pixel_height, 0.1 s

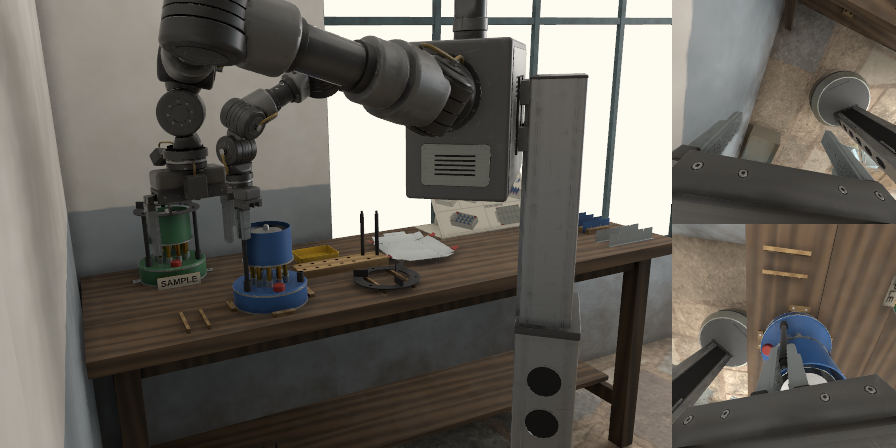R -240 378 1400, 1 100 0, -68 0 73, 10. L -241 261 931, 0 100 0, 85 0 53, 110. Base. Camera 582, -1 25 97, 100 3 0

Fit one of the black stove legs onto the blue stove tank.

R243235198500500500490 L193240321 B500500500
